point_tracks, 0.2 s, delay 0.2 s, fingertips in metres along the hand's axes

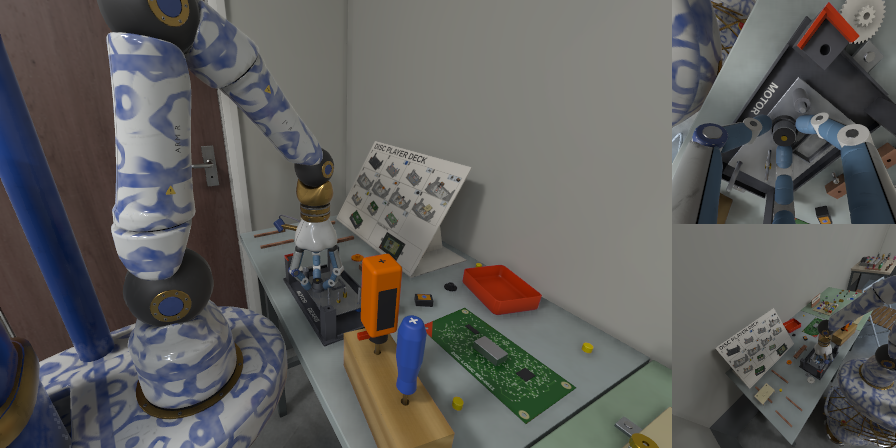R -42 123 700, 0 92 39, 83 -22 51, 29, tips 0 -23 146, 19 11 146, -20 12 146. Base. Camera 437, 0 -92 -40
0: (314.8, 229.4, 0.653)
1: (306.0, 283.0, 0.687)
2: (325.5, 276.1, 0.712)
3 thumb: (0.000, -0.023, 0.146)
4 index: (0.019, 0.011, 0.146)
5 middle: (-0.020, 0.012, 0.146)
base: (0.000, 0.000, 0.000)

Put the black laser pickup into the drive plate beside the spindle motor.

0: (327.1, 211.5, 0.634)
1: (317.5, 268.4, 0.666)
2: (337.3, 260.1, 0.697)
3 thumb: (0.000, -0.026, 0.146)
4 index: (0.022, 0.013, 0.146)
5 middle: (-0.023, 0.013, 0.146)
